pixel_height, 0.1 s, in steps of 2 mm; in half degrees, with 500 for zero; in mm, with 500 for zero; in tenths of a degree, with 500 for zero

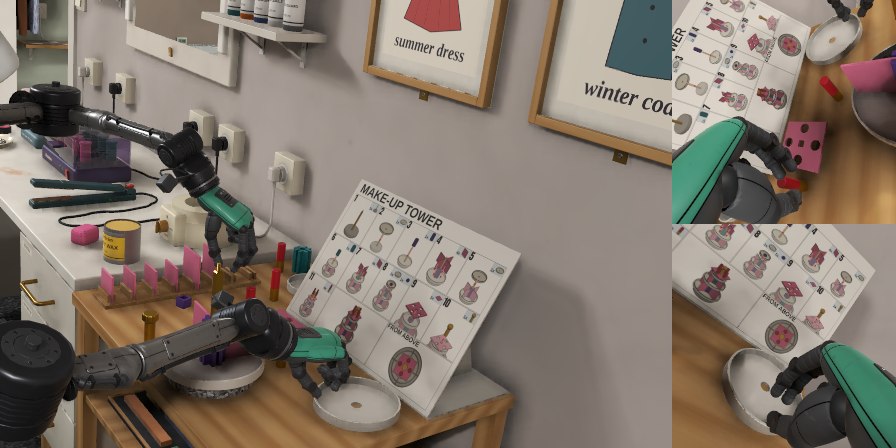R 54 636 1105, 29 94 20, 77 -35 54, 13, tips 15 33 125, 23 61 125, 7 61 126, -10 40 66, -22 39 59. L -134 561 1380, 0 99 10, -98 -2 21, 17, tips 15 -31 125, 23 -63 126, 6 -63 126, -10 -41 66, -22 -39 59. Base. Camera 1432, 4 32 95, 99 -11 0

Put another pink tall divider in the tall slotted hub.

R323385398500500500501t500500500i500500500m500500500r500500501l500501500 L223255434504482500501t500500500i500500500r500500500l500500500
